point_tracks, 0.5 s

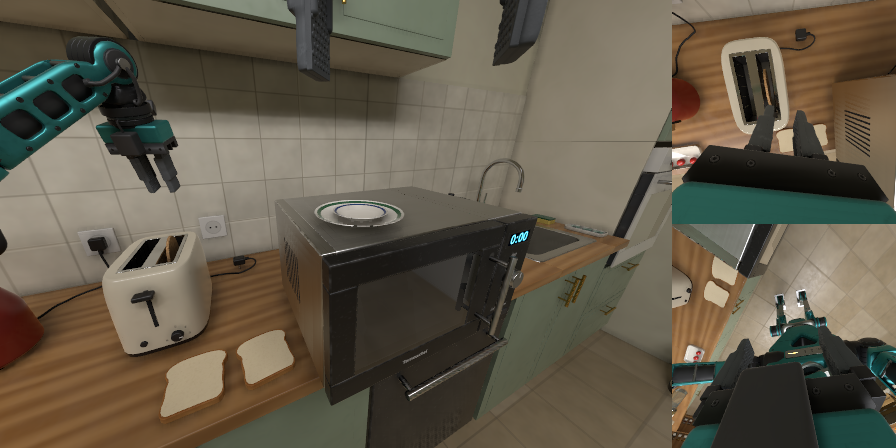R 36 -99 122, 0 94 34, 94 12 -32, 94. L -363 -82 471, -3 80 61, 99 -4 11, 29. Camera 438, 0 -94 -34
0: (434.9, -363.1, 0.081)
1: (307.1, 54.7, 0.141)
2: (528.4, 24.0, 0.104)
10: (132.9, 122.9, 0.398)
11: (174.7, 183.5, 0.473)
12: (149.7, 184.1, 0.468)

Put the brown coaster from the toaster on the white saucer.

0: (433.8, -361.9, 0.081)
1: (306.7, 54.8, 0.141)
2: (527.4, 24.1, 0.104)
10: (139.0, 168.9, 0.434)
11: (172.3, 217.6, 0.514)
12: (145.9, 220.4, 0.495)
